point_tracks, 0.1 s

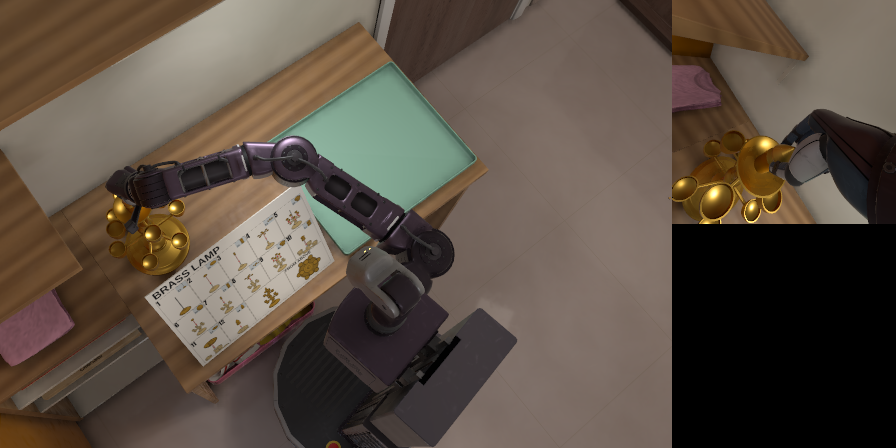R -438 -50 1419, -7 31 95, -85 -51 11, 8, tips 12 25 104, 13 52 105, 6 38 52, -8 35 47, -18 35 43. Base. Camera 1688, 6 -31 -95
0: (113.7, 177.7, 1.305)
1: (132.9, 202.4, 1.417)
2: (122.2, 195.8, 1.420)
3: (0.012, 0.025, 0.104)
4: (0.013, 0.052, 0.105)
5: (0.006, 0.038, 0.052)
6: (-0.008, 0.035, 0.047)
7: (-0.018, 0.035, 0.043)
base: (0.000, 0.000, 0.000)

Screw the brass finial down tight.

0: (112.9, 177.6, 1.304)
1: (130.5, 201.9, 1.416)
2: (124.0, 195.7, 1.419)
3: (0.019, 0.059, 0.086)
4: (0.020, 0.020, 0.087)
7: (-0.018, 0.034, 0.044)
